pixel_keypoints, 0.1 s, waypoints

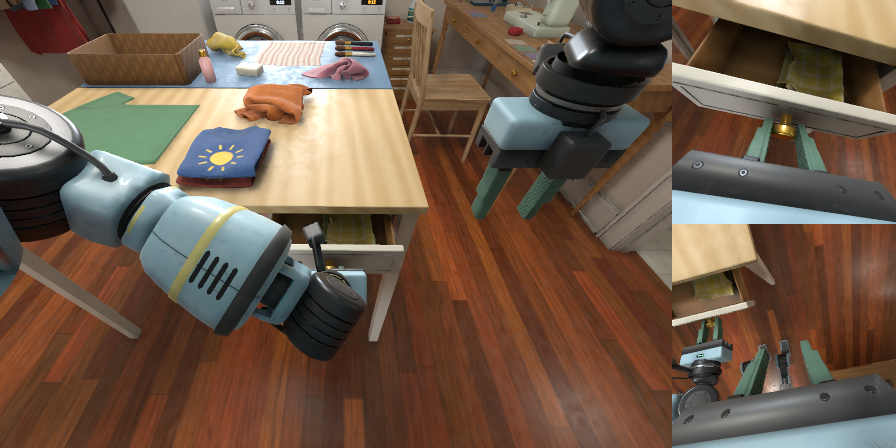R 202 -20 324, 1 66 75, 100 0 -1, 46. L -11 91 506, 0 -4 100, 100 1 0, 32. Base. Camera 1172, 0 -67 -74

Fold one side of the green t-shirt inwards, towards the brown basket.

R768305428661467447719466449 L491573544504552534482552534 B500500500
